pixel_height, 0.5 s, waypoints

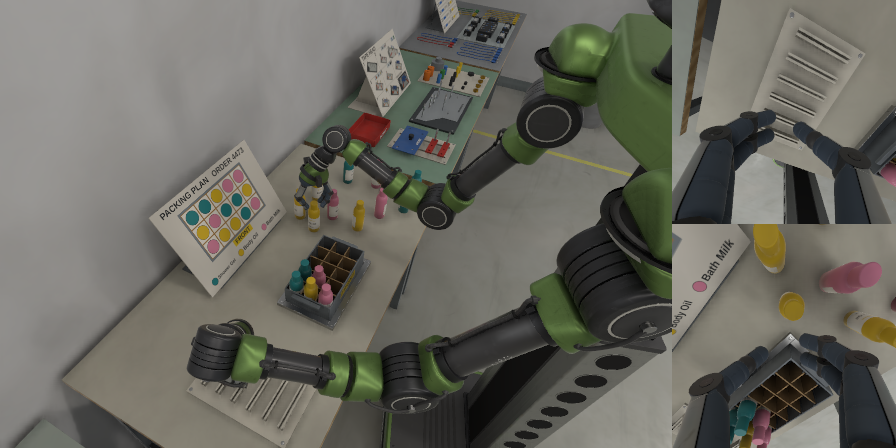R -32 856 929, 1 100 0, 91 -1 41, 34, tips 0 -26 146, 12 25 146, -12 25 147. L -165 847 380, 0 100 1, 12 -1 99, 19, tips 0 19 145, 12 -17 147, -12 -18 147. Base. Camera 1018, 3 71 70, 100 -4 0

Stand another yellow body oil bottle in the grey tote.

R312195157500500501501t500500500i500500500m500500500 L242368170500500500499t500500500i500500500m500501500 B500500500
